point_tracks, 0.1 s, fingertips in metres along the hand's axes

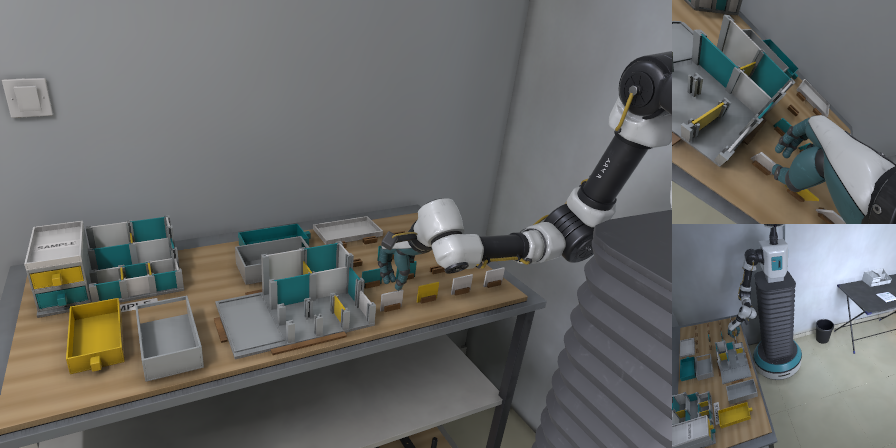R 128 125 1111, -2 88 47, -49 -42 77, 16, tips 15 31 124, 24 62 125, 7 62 126, -10 40 66, -21 39 60. Base. Camera 692, 3 -89 -44
0: (397.4, 232.3, 1.054)
1: (398.0, 284.1, 1.097)
2: (388.6, 275.8, 1.125)
3 thumb: (0.015, 0.031, 0.124)
4 index: (0.024, 0.062, 0.125)
5 middle: (0.007, 0.062, 0.126)
6 ring: (-0.010, 0.040, 0.066)
7 little: (-0.021, 0.039, 0.060)
base: (0.000, 0.000, 0.000)

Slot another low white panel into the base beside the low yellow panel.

0: (397.3, 235.2, 1.063)
1: (397.1, 287.4, 1.102)
2: (389.0, 279.0, 1.132)
5 middle: (0.007, 0.063, 0.126)
6 ring: (-0.010, 0.040, 0.065)
